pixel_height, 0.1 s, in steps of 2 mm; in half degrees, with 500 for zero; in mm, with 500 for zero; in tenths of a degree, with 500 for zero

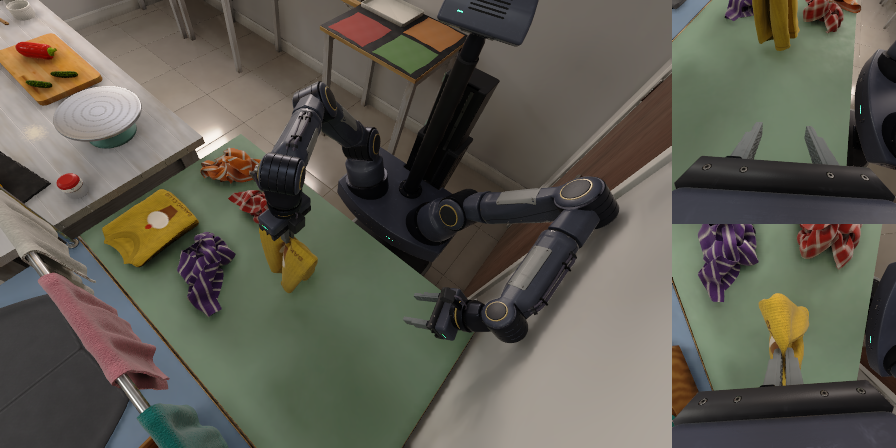R -68 675 368, -1 100 -2, 66 2 75, 4. L 257 793 234, -56 76 32, 50 1 87, 60. Base. Camera 1747, 6 86 51, 100 -7 0

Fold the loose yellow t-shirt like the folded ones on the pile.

R293239535501500499499 L419311473501503499500 B500499500
